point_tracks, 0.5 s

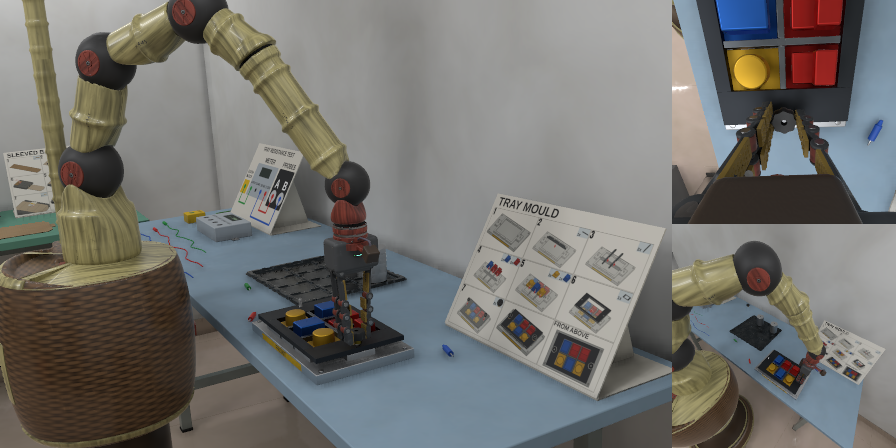R 37 198 1354, 6 97 22, 89 -15 44, 30. Base. Camera 1376, -7 -97 -23
0: (351.1, 266.9, 1.327)
1: (342.8, 330.8, 1.343)
2: (366.2, 325.0, 1.365)
base: (0.000, 0.000, 0.000)

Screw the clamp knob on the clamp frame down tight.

0: (351.4, 266.8, 1.328)
1: (346.4, 326.1, 1.366)
2: (363.7, 329.7, 1.342)
